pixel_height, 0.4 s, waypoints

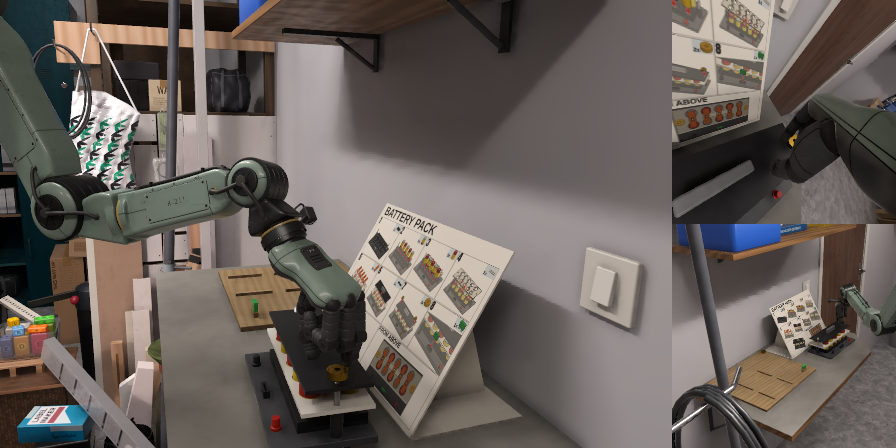R -3 334 704, -1 100 0, 78 1 -63, 20, tips 19 27 149, 21 80 149, 8 52 89, -13 48 79. Base. Camera 453, 0 20 98, 100 -2 0

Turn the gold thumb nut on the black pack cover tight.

R325363119500500500504t500500500i498508501m500500500r500500500 B500500500
